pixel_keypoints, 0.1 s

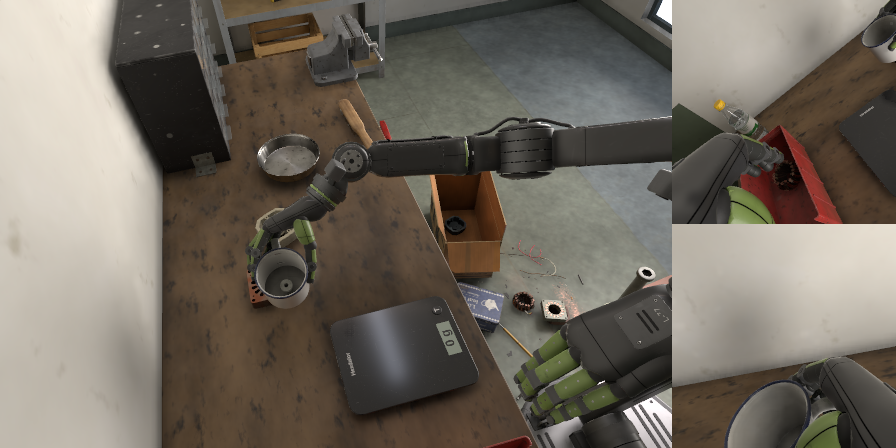R -89 85 771, -5 100 -1, -100 -5 6, 75, tips 15 2 125, 21 92 126, 4 92 125, -12 91 121, -28 91 109. L 258 154 488, 7 64 77, 97 -23 11, 96, tips 15 12 123, 21 -106 124, 4 -106 125, -13 -107 122, -28 -104 102. Camera 1610, -7 -64 -77

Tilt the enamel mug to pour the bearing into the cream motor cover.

R448432516466536541422530538t499525499i499486500m500494500r501495500l500499500 L784631500
